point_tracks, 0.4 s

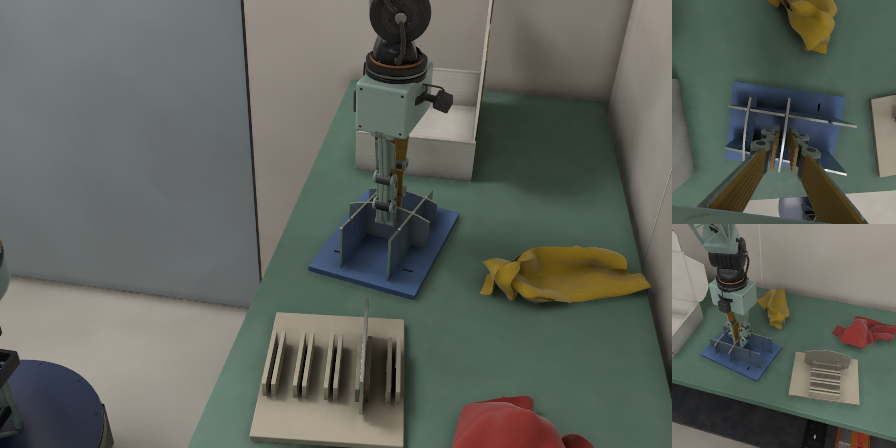R 88 -26 1217, 0 82 57, -40 52 -75, 16. Camera 743, 1 -82 -57
0: (391.4, 142.9, 1.149)
1: (392.0, 201.6, 1.231)
2: (384.3, 212.7, 1.204)

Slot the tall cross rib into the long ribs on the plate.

0: (391.9, 133.1, 1.138)
1: (392.3, 193.0, 1.220)
2: (384.7, 204.0, 1.193)
